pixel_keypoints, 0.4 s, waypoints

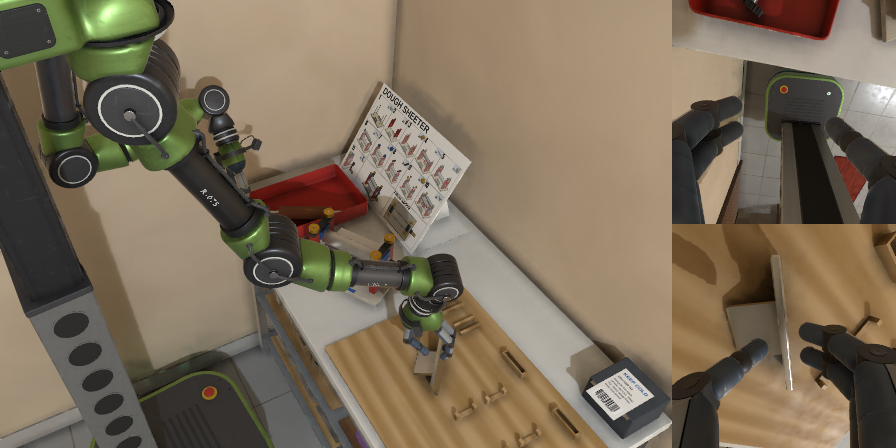R 216 277 1376, 33 74 58, 90 -7 -42, 26, tips 0 -22 146, 12 21 147, -12 21 147. L -251 -82 1586, 1 73 69, 55 57 -61, 69, tips 0 44 145, 12 -43 146, -12 -42 146. Base. Camera 1223, 0 -73 -69

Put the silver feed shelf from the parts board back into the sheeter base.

R586643511588696511611696509t500500500i500501500m500500500 L395393500410465498393435501t500499500m500500500 B500500500
